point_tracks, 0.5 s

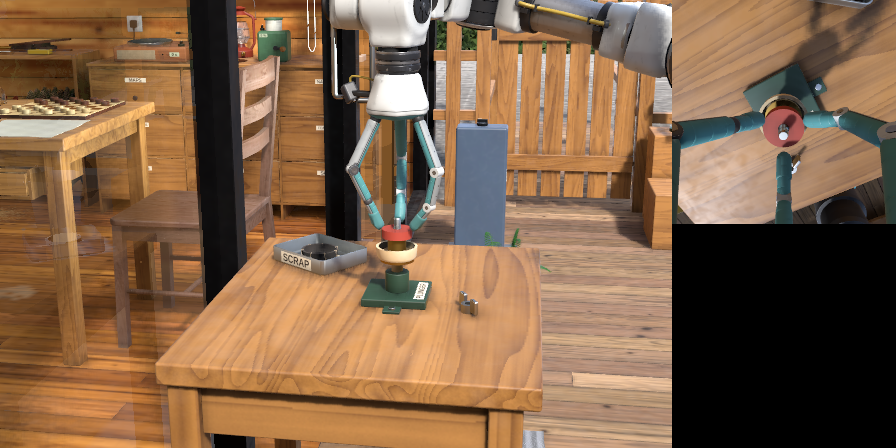R 86 -7 1346, 2 96 27, 93 -11 35, 42, tips 0 -28 199, 24 14 199, -23 13 200. Camera 1296, -2 -96 -27
0: (396.8, 132.5, 1.314)
1: (376.3, 220.6, 1.335)
2: (416.8, 215.7, 1.357)
3: (0.000, -0.028, 0.199)
4: (0.024, 0.014, 0.199)
5: (-0.023, 0.013, 0.200)

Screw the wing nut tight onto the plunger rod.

0: (455.0, 128.7, 1.266)
1: (429.6, 220.2, 1.287)
2: (476.8, 215.0, 1.309)
3: (0.000, -0.031, 0.200)
4: (0.026, 0.016, 0.199)
5: (-0.027, 0.016, 0.200)
